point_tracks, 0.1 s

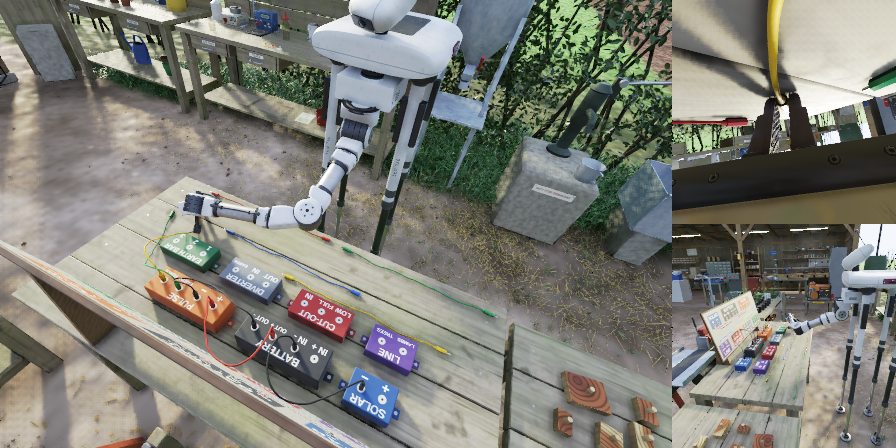R -540 -68 1186, -39 -3 92, -89 26 -37, 12. Base. Camera 854, 9 -70 -71
0: (195.6, 204.6, 1.076)
1: (200.8, 204.5, 1.192)
2: (192.2, 206.4, 1.180)
base: (0.000, 0.000, 0.000)

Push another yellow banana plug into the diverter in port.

0: (193.6, 197.3, 1.050)
1: (197.7, 198.8, 1.165)
2: (192.0, 200.0, 1.157)
